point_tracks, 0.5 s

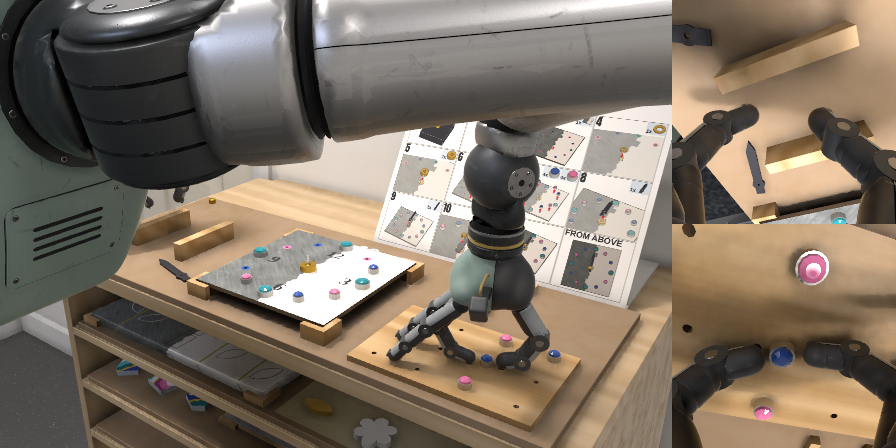R 174 164 797, 1 93 37, -96 -10 27, 23, tips 0 -21 129, 23 103 129, 0 19 130, -23 102 129. L -293 -48 1157, 1 93 36, 88 -18 44, 33, tips 0 26 145, 23 -101 131, 0 -25 147, -23 -102 129. Base. Camera 465, -1 -93 -36
0: (491.9, 270.6, 0.753)
1: (502.9, 366.6, 0.791)
2: (465.6, 360.9, 0.803)
3: (0.000, -0.021, 0.129)
4: (0.023, 0.103, 0.129)
5: (0.000, 0.019, 0.130)
6: (-0.023, 0.102, 0.129)
10: (154.4, 124.8, 1.113)
11: (177.6, 192.0, 1.169)
12: (146.4, 197.2, 1.145)
13: (0.000, 0.026, 0.145)
14: (0.023, -0.101, 0.131)
15: (0.000, -0.025, 0.147)
16: (-0.023, -0.102, 0.129)
base: (0.000, 0.000, 0.000)

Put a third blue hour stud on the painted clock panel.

0: (491.5, 271.0, 0.753)
1: (495.9, 366.0, 0.793)
2: (471.5, 362.2, 0.801)
3: (0.000, -0.015, 0.129)
4: (0.023, 0.102, 0.129)
5: (0.000, 0.010, 0.130)
6: (-0.023, 0.102, 0.130)
10: (154.5, 124.9, 1.113)
11: (177.6, 192.1, 1.169)
12: (146.5, 197.2, 1.145)
13: (0.000, 0.027, 0.145)
14: (0.023, -0.104, 0.128)
16: (-0.023, -0.103, 0.129)
